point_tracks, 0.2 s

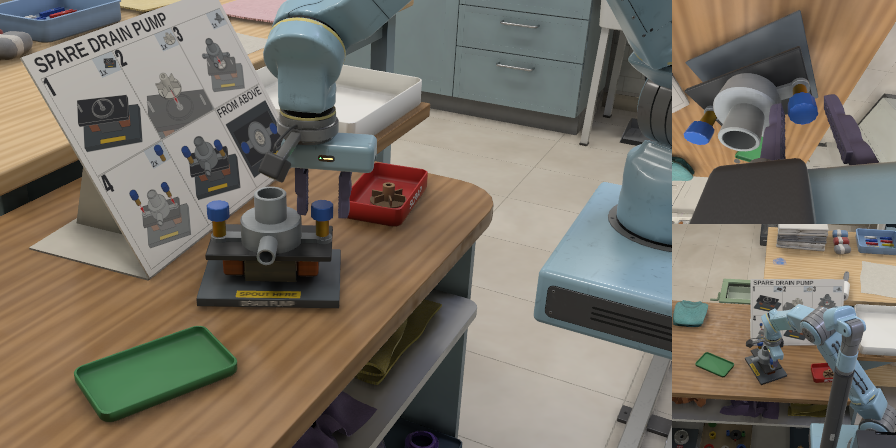R -33 -24 1006, -2 88 47, 99 8 -12, 37. Camera 547, 1 -89 -46
0: (306.9, 106.7, 0.950)
1: (283.1, 200.8, 1.009)
2: (330.6, 204.6, 1.002)

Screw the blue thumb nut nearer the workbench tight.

0: (306.6, 109.0, 0.943)
1: (283.7, 208.8, 0.991)
2: (330.1, 202.3, 1.007)
